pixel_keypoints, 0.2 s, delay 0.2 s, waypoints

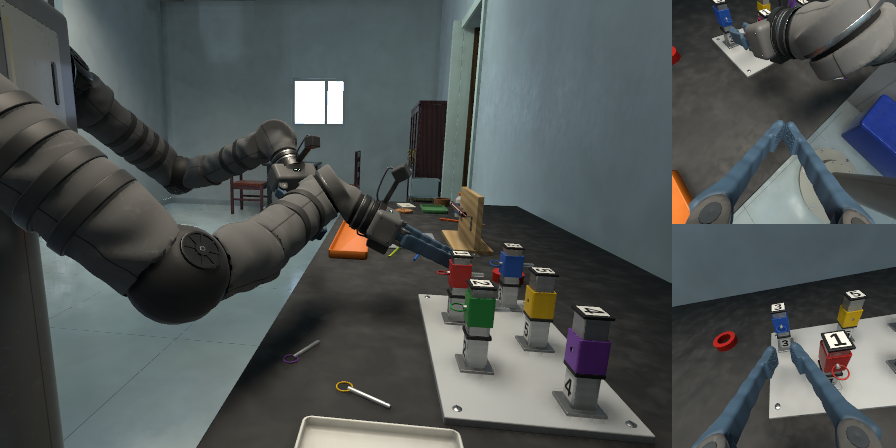R 205 64 705, 89 46 0, -10 20 -98, 20. L -38 16 824, 38 82 -44, -83 9 -55, 0. Camera 1103, 2 -98 -20

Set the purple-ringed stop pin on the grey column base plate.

R517501403581555420585565415 L460441496467514482492510509
